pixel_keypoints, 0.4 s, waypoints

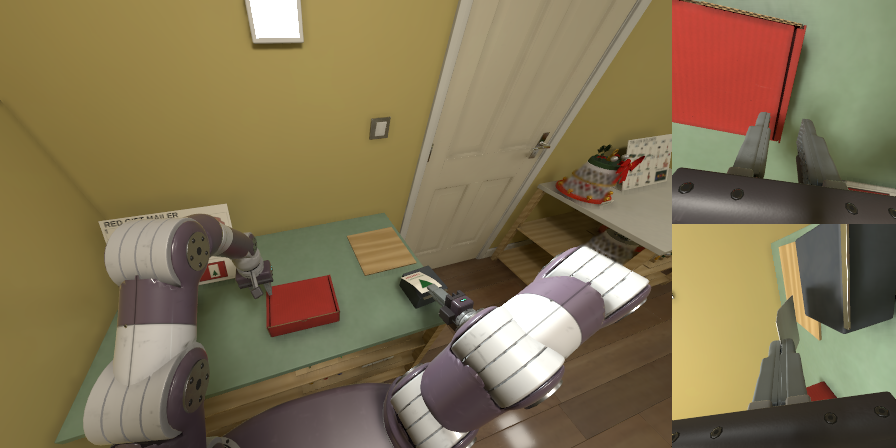R 303 205 700, -32 -36 88, 11 90 41, 0. L -234 217 721, 3 72 69, -97 19 -16, 30. Base. Camera 769, 0 -75 -66

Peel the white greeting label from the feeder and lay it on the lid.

R591607569566571562566575557 L416566501 B500500500
